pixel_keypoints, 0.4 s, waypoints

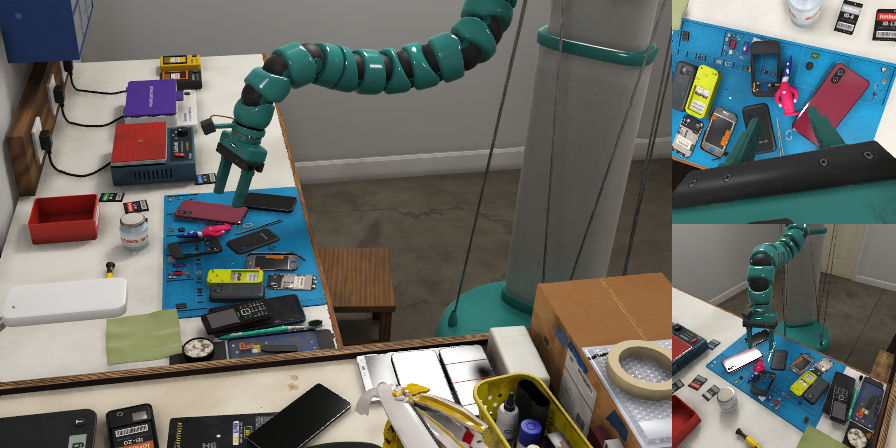R -221 -60 1704, -31 91 28, -59 -42 69, 63. Camera 1701, 1 -85 -53

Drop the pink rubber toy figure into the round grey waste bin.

R405375500398468500378443500
